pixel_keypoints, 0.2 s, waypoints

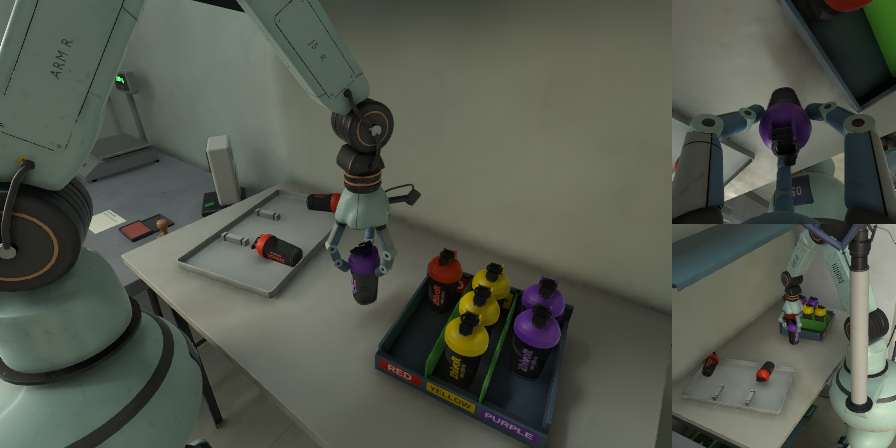R 51 67 665, 5 86 50, -28 50 -82, 53, tips 0 -33 146, 31 18 146, -30 18 146. Base. Camera 516, -5 -86 -51

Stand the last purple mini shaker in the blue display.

R533440421535522424529550436t500510497i487492496m513493496 B500500500
